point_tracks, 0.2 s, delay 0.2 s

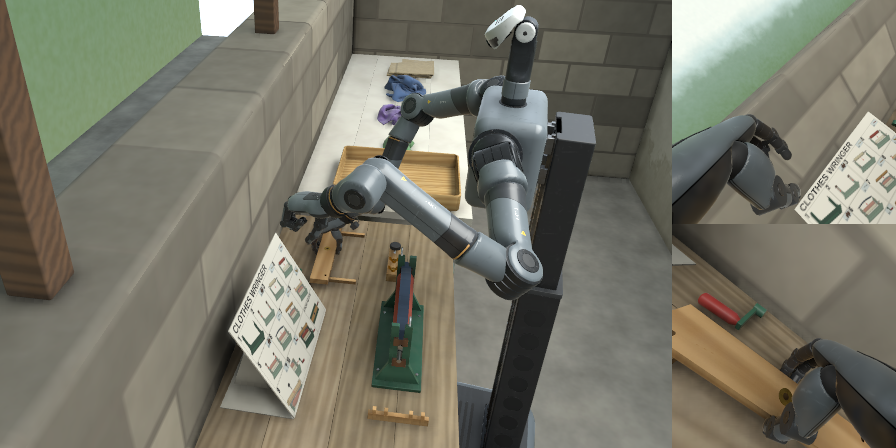R -32 87 2106, -2 85 53, -99 -10 12, 53, tips 17 11 123, 27 80 124, 6 81 124, -16 81 121. L -78 17 1326, -26 73 63, 82 51 -26, 18, tips 17 -22 123, 26 -70 125, 6 -43 74, -13 -40 67. Base. Camera 1225, 2 -85 -53
0: (326.2, 218.6, 2.042)
1: (336.4, 249.5, 2.102)
2: (315.2, 247.3, 2.111)
3: (0.017, 0.011, 0.123)
4: (0.027, 0.080, 0.124)
5: (0.006, 0.081, 0.124)
6: (-0.016, 0.081, 0.121)
10: (311.9, 188.0, 1.251)
11: (306.2, 235.5, 1.321)
12: (291.8, 226.4, 1.331)
13: (0.017, -0.022, 0.123)
14: (0.026, -0.070, 0.125)
15: (0.006, -0.043, 0.074)
16: (-0.013, -0.040, 0.067)
base: (0.000, 0.000, 0.000)

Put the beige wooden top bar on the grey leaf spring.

0: (326.4, 217.4, 2.041)
1: (334.1, 248.1, 2.101)
2: (317.6, 246.3, 2.108)
3: (0.020, 0.046, 0.116)
4: (0.025, 0.060, 0.121)
5: (0.006, 0.070, 0.122)
6: (-0.016, 0.076, 0.120)
10: (312.0, 188.0, 1.251)
11: (306.3, 235.5, 1.321)
12: (291.8, 226.3, 1.331)
